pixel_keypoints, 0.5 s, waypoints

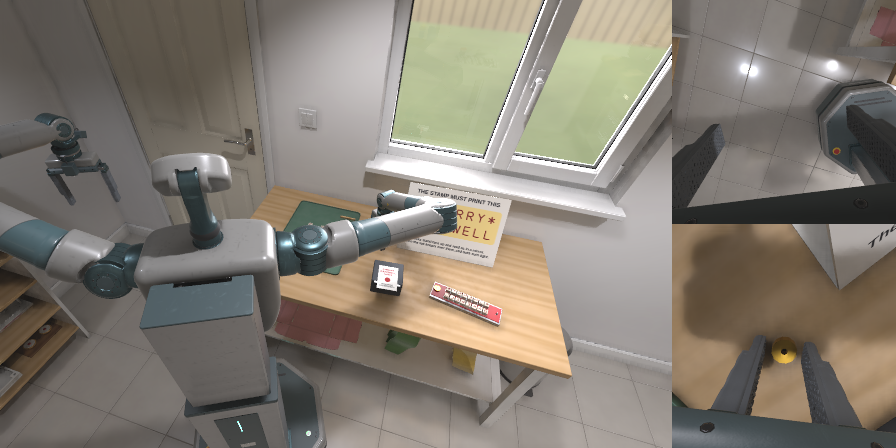R 199 93 1535, -3 73 68, 47 61 -64, 38. L -811 -84 1134, -4 74 67, 98 -9 16, 128. Base. Camera 1112, 4 -74 -67

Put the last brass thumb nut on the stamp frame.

R546499499541526491544530506 L243416500 B500500500
